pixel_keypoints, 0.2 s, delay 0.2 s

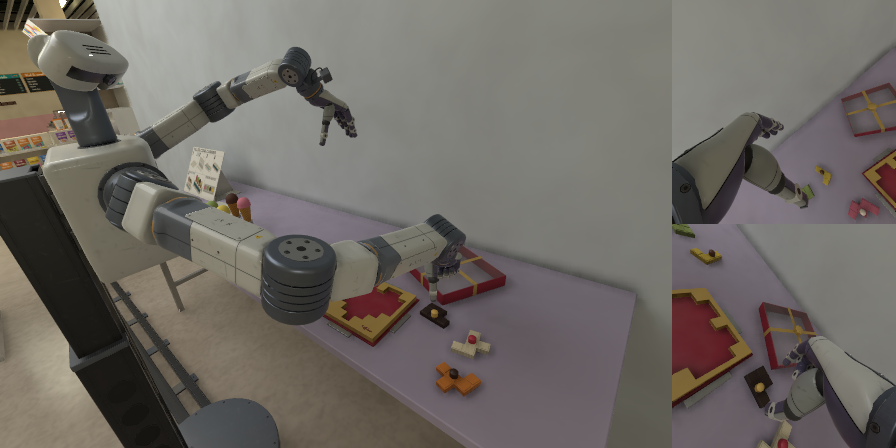R 248 154 802, 11 90 43, 35 -44 82, 44, tips 15 5 125, 15 83 126, 6 43 74, -10 40 66, -21 39 60. L 7 -253 938, 11 90 43, -77 35 -53, 96, tips 15 12 123, 21 -106 124, 4 -106 125, -13 -107 122, -28 -104 102. Base. Camera 622, -11 -90 -43

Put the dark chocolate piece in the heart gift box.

R598554526596621535598605514t500514500i500487500m500500499r500500499l500500500 L497304500t500500500 B500500500
